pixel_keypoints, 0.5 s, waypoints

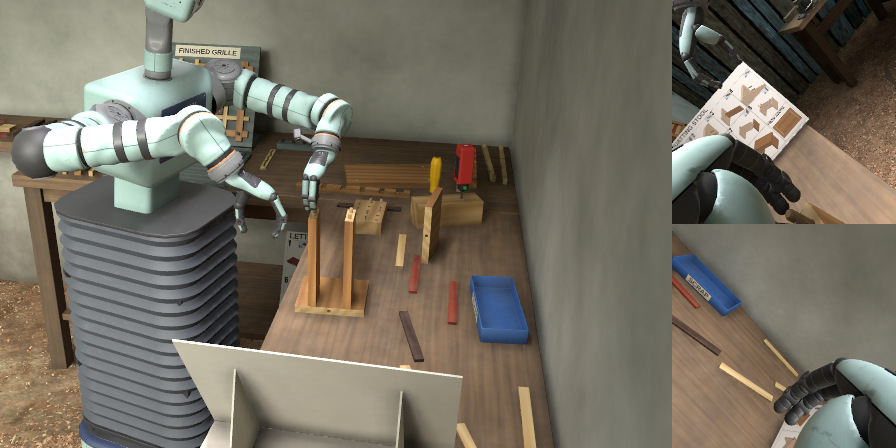R -135 8 1365, -2 91 41, 99 8 -13, 45, tips 13 10 104, 18 68 106, 4 68 105. L -50 -42 1638, -4 94 34, 24 -32 92, 17, tips 13 -24 105, 18 -54 105, 4 -54 105. Base. Camera 893, 2 -91 -41

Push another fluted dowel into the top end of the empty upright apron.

R422410500408503500440506501t500500501i500500500m500500500 L476375489478454491472462488t500501500i500500500m500500500 B500500500
